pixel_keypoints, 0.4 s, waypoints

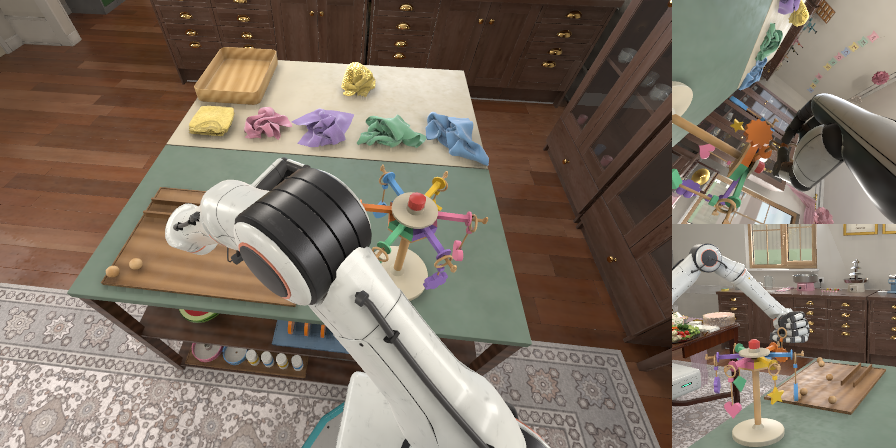R 0 -52 711, 99 11 -10, 15 -78 61, 0, tips 24 52 154, 26 80 156, 9 64 89, -14 61 79, -31 59 72. Base. Camera 1587, 0 -62 -79

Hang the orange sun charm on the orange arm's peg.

R449460517500478522503464524t502512494i502487493m500499500r500500500l501500500 B500500500
